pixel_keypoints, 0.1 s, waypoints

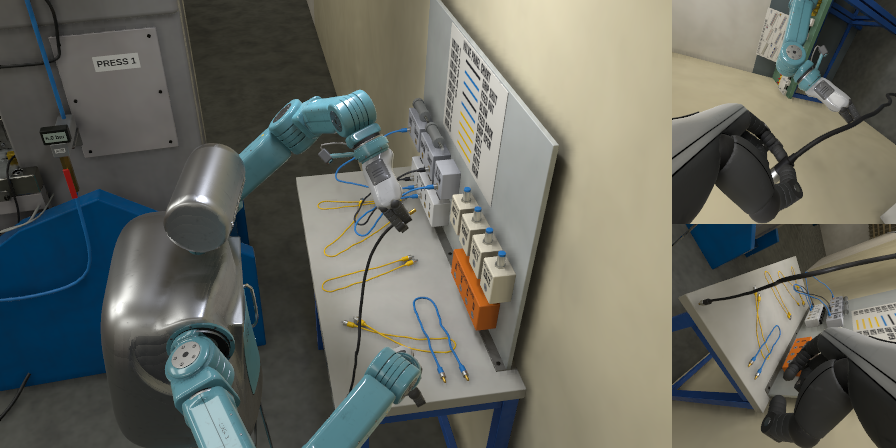R 154 308 1210, 48 65 59, -14 -60 79, 12, tips 17 28 107, 17 66 108, 6 43 74. L 126 0 1182, 49 65 58, -14 -60 79, 0, tips 18 -35 106, 19 -56 107, 7 -45 63. Base. Camera 1245, -2 -79 -61

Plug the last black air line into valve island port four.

R553693500583756498579731502t501500500i500500500m500500500 L536431501566494499567501503t501492496i502507496m500500500 B500500500
